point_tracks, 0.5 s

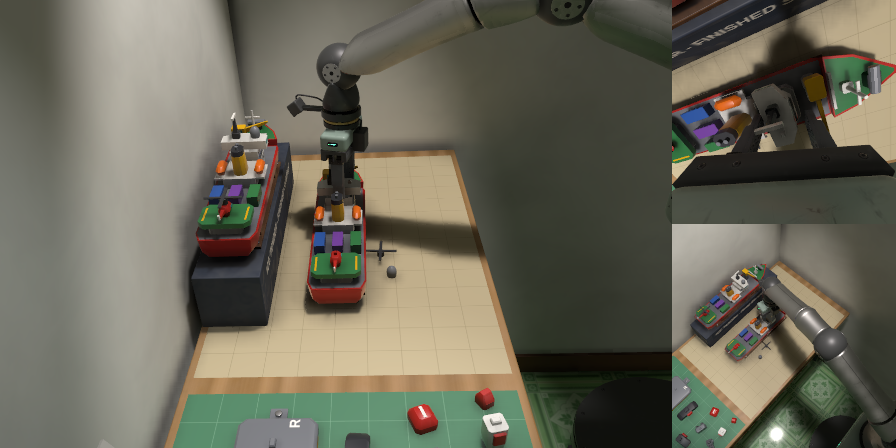R 15 -74 1111, 4 84 53, 29 -52 80, 55. Camera 649, -6 -83 -55
0: (340.6, 123.4, 1.047)
1: (337.3, 192.9, 1.081)
2: (348.4, 174.2, 1.141)

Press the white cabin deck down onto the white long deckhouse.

0: (339.5, 126.3, 1.047)
1: (337.2, 195.5, 1.083)
2: (348.4, 175.9, 1.142)
